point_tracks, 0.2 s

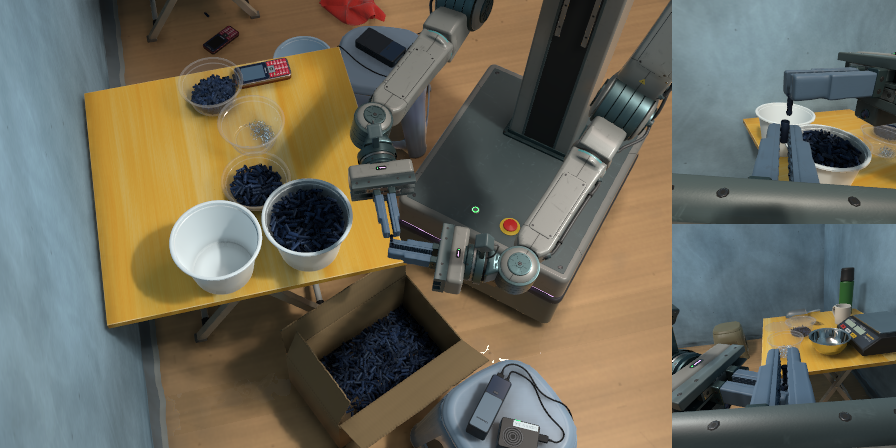R 93 8 1413, 14 88 -46, -99 12 -6, 6. L 103 44 1447, -98 -17 11, 20 -84 51, 7. Camera 1480, -1 -52 -85
0: (378.2, 167.6, 1.468)
1: (397.4, 226.9, 1.414)
2: (382.2, 228.8, 1.412)
10: (463.7, 260.4, 1.433)
11: (395.9, 241.6, 1.454)
12: (393.2, 255.0, 1.440)

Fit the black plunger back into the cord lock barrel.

0: (378.6, 169.1, 1.467)
1: (396.2, 228.8, 1.413)
2: (384.3, 230.2, 1.411)
10: (463.8, 260.2, 1.433)
11: (395.6, 243.2, 1.452)
12: (393.7, 253.1, 1.442)
